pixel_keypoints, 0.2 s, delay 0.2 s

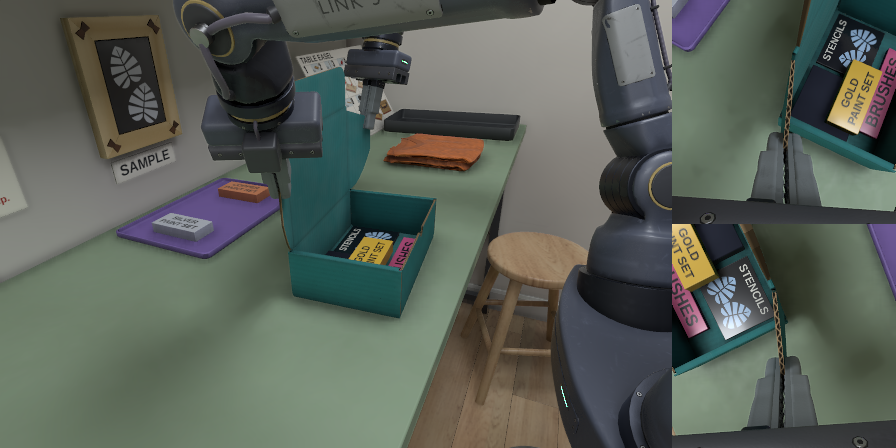R 55 -184 779, -17 96 22, -73 -28 62, 1. L -66 -45 507, 4 54 84, 100 -2 -3, 1. Base. Camera 371, -4 -90 -44

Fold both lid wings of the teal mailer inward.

R553245471538350484533348483 L463321511465438509451442499 B500500500
